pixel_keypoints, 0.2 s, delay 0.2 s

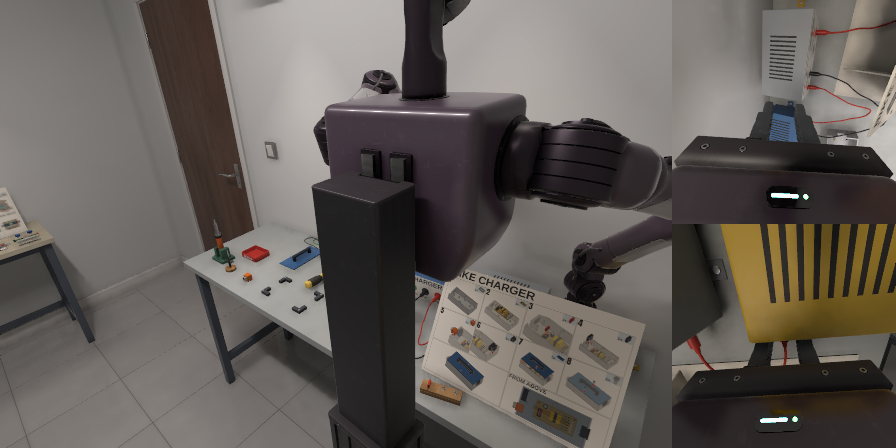R 620 331 980, 12 89 44, 73 22 -64, 29. L 409 29 1043, 40 75 53, -61 65 -46, 28. Base. Camera 1586, -9 -91 -41

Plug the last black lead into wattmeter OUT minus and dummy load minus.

R740626494 L634464500 B500500500
